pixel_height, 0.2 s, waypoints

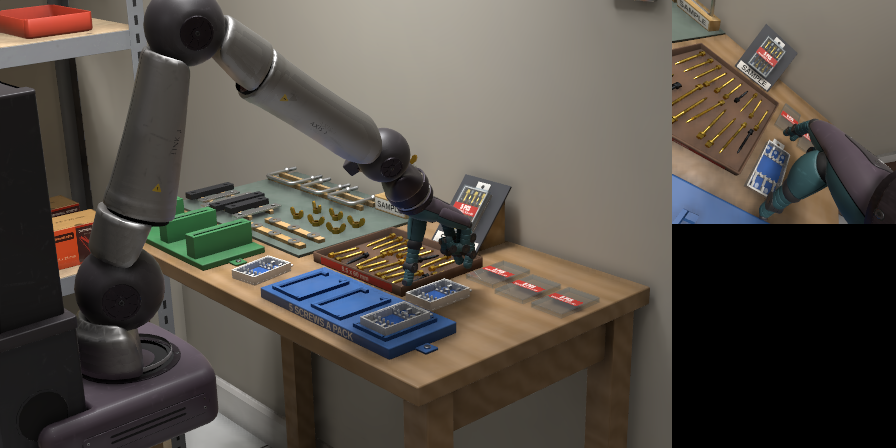R 130 602 1543, 0 100 0, 78 0 63, 96, tips 15 -12 123, 24 106 124, 6 106 126, -10 40 66, -22 39 60. Base. Camera 653, -1 32 95, 100 4 0

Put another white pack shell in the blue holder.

R435270048t500502501i500500500m500499500r500500500l500500500 B500500500
